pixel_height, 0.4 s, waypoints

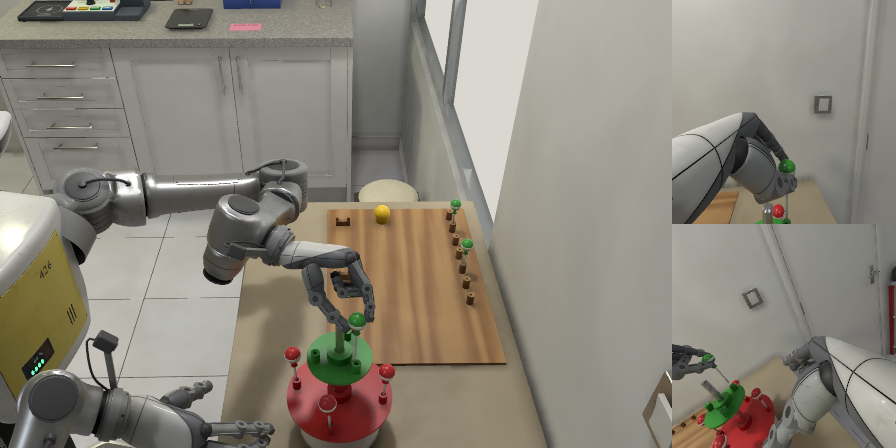R -145 728 503, 57 53 63, 73 2 -68, 104, tips 9 -10 133, 25 112 135, 7 113 135, -11 113 131. L 27 674 620, 42 69 -59, -90 40 -17, 10, tips 16 -33 134, 16 -69 136, 7 -48 68, -11 -46 60. Base. Camera 986, 0 62 78, 100 0 0

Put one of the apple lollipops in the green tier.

R232407258500500500500 L355325294500500497490t501484495i503516495m500500500r500500500 B500500500
